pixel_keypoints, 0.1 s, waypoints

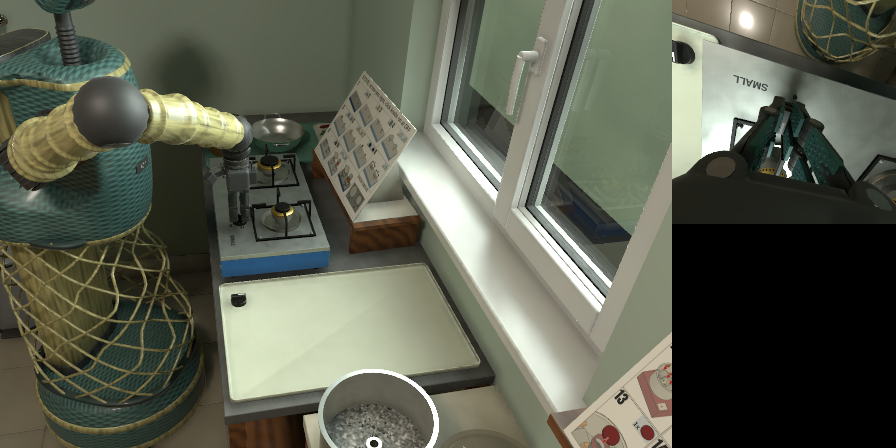R -256 -29 1549, -5 82 57, -22 -57 79, 11. Base. Camera 1006, 5 -82 -57

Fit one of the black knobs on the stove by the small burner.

R395424502397485505397479499 B500500500
